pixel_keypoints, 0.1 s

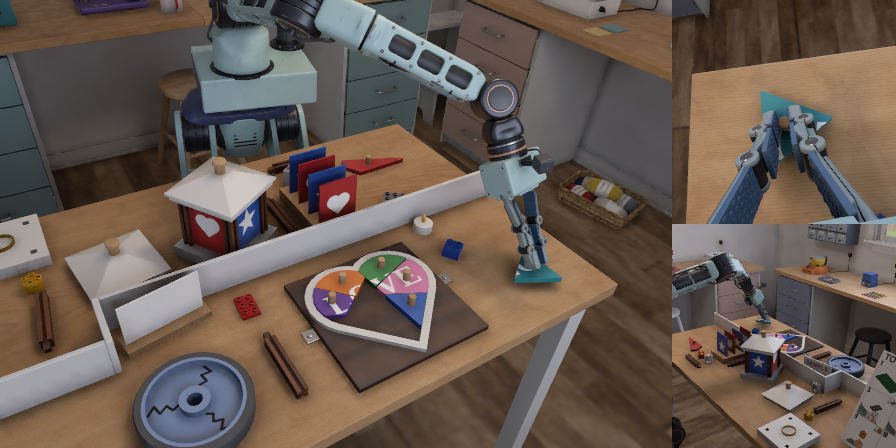R 350 54 965, 31 93 18, -78 36 -52, 12. Base. Camera 674, 4 -79 -62

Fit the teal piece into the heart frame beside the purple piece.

R674424469694520469688527475 B500500500
